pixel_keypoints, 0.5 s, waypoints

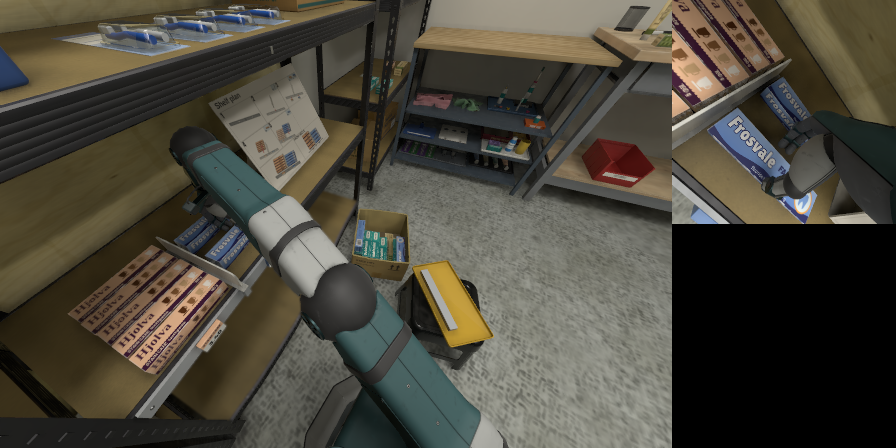R -270 6 588, 39 62 68, -86 -2 51, 49, tips 15 15 124, 21 78 125, 4 79 126. Base. Head 35 49. Camera 1128, 0 -66 -75

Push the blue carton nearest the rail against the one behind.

R363444443405497475389491463t500501500i500500500m500500500 B500500500 E500500
